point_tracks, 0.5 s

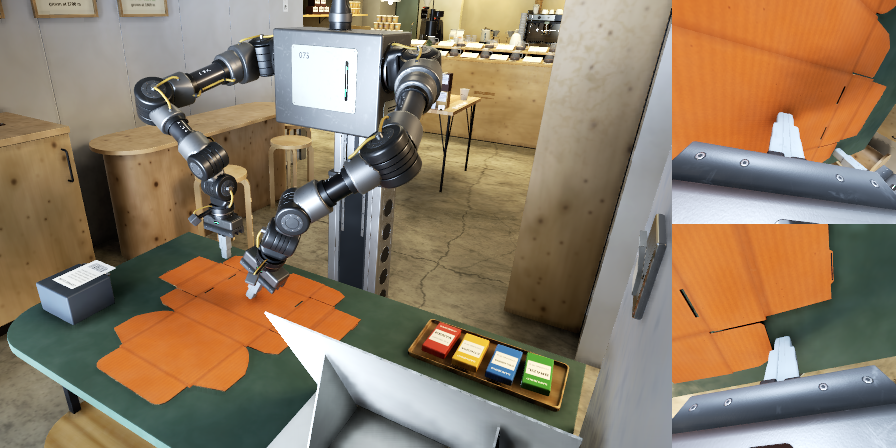R -316 85 1383, 0 91 42, -84 -23 49, 0. L -209 171 1193, -42 68 60, -73 -65 23, 0. Base. Camera 672, 2 -91 -42
0: (221.4, 214.1, 1.333)
1: (227.9, 253.3, 1.378)
2: (222.9, 251.5, 1.388)
10: (267.2, 261.1, 1.121)
11: (248.2, 289.1, 1.195)
12: (253.8, 294.6, 1.191)
base: (0.000, 0.000, 0.000)

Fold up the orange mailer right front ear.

0: (223.7, 215.7, 1.327)
1: (230.5, 254.9, 1.372)
2: (225.4, 253.2, 1.382)
10: (267.4, 264.7, 1.126)
11: (248.8, 292.7, 1.200)
12: (254.4, 298.1, 1.195)
